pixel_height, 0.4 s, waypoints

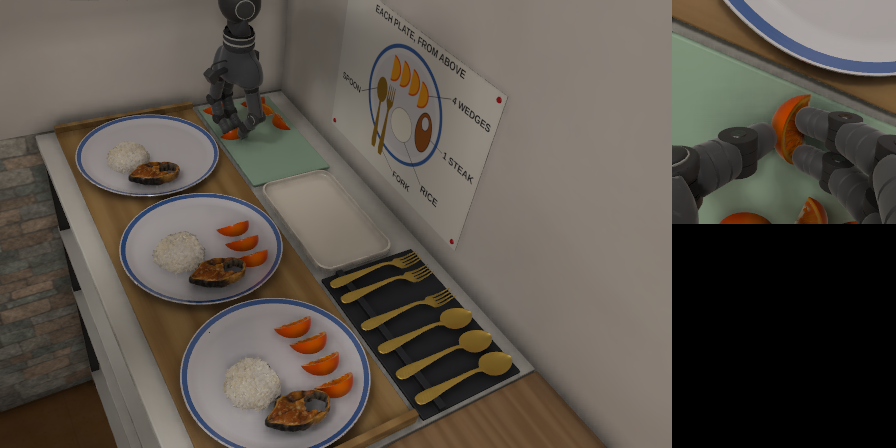R -115 738 1116, 0 100 1, -77 0 64, 12, tips 0 -17 177, 15 17 178, -15 18 178. Base. Camera 771, 8 66 75, 99 -12 0

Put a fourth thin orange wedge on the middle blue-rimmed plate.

R243139032499429500488t500503499i500498499m500498499 B500500500
